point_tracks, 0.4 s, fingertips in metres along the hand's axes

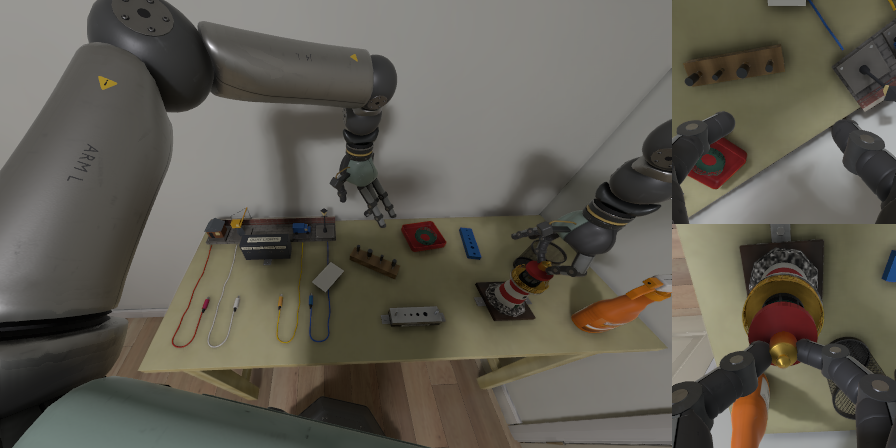R 495 92 524, 0 69 72, -5 -72 69, 12, tips 0 -16 144, 23 86 142, 0 14 146, -23 85 142. L 51 -54 607, 0 69 72, -74 -48 47, 65, tips 0 42 145, 23 -102 129, 0 -41 147, -23 -102 129. Base. Head 10 46. Camera 641, 0 -69 -72
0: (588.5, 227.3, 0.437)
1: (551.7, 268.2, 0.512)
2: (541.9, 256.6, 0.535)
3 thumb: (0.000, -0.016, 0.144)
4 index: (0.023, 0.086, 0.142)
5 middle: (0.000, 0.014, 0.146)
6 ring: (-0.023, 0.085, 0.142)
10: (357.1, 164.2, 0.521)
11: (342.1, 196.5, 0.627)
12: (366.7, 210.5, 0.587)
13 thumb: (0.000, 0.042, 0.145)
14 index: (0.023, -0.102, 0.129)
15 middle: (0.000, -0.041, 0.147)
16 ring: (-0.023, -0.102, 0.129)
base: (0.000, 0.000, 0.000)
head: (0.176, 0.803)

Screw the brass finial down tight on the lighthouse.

0: (588.2, 227.4, 0.437)
1: (549.2, 265.9, 0.517)
2: (544.4, 258.8, 0.531)
3 thumb: (0.000, 0.012, 0.128)
4 index: (0.023, 0.081, 0.145)
5 middle: (0.000, -0.028, 0.117)
6 ring: (-0.023, 0.078, 0.145)
10: (357.1, 164.2, 0.521)
11: (342.0, 196.5, 0.627)
12: (366.8, 210.5, 0.587)
14 index: (0.023, -0.103, 0.129)
head: (0.174, 0.802)
